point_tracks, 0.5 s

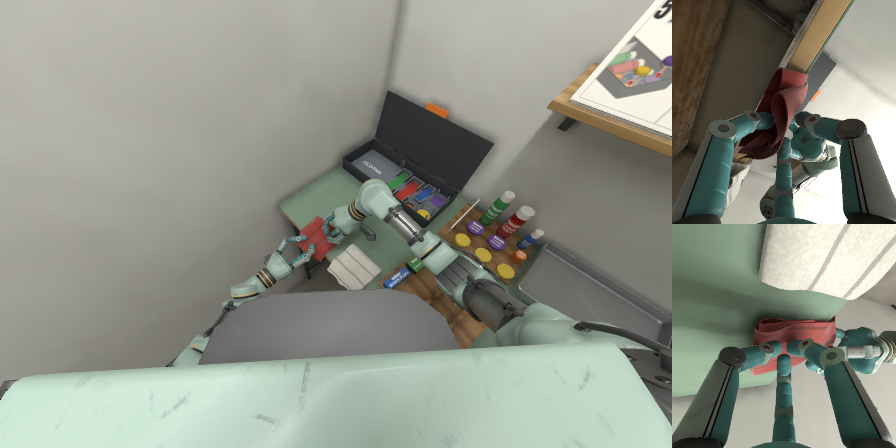R -17 33 777, -50 44 74, -75 20 -63, 8, tips 0 -12 146, 10 6 147, -10 6 147. L -94 69 776, 71 -58 39, -61 -79 -6, 28, tips 0 24 146, 18 -11 145, -19 -11 145. Base. Head -3 56. Camera 1492, 0 -56 -83
0: (349.5, 216.2, 0.687)
1: (333.0, 232.0, 0.785)
2: (326.6, 233.9, 0.768)
3: (0.000, -0.012, 0.146)
4: (0.010, 0.006, 0.147)
5: (-0.010, 0.006, 0.147)
10: (277.6, 267.4, 0.729)
11: (302.3, 238.0, 0.775)
12: (311.3, 249.4, 0.777)
13: (0.000, 0.024, 0.146)
14: (0.018, -0.011, 0.145)
15: (-0.019, -0.011, 0.145)
base: (0.000, 0.000, 0.000)
head: (-0.052, 0.979)

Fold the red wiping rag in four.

0: (349.5, 216.2, 0.688)
1: (333.0, 232.0, 0.786)
2: (326.6, 233.9, 0.768)
3: (0.000, -0.012, 0.147)
4: (0.011, 0.006, 0.147)
5: (-0.011, 0.006, 0.147)
10: (277.4, 267.1, 0.729)
11: (304.2, 240.3, 0.775)
12: (309.1, 246.6, 0.776)
13: (0.000, 0.011, 0.141)
14: (0.003, -0.002, 0.138)
15: (-0.004, -0.003, 0.138)
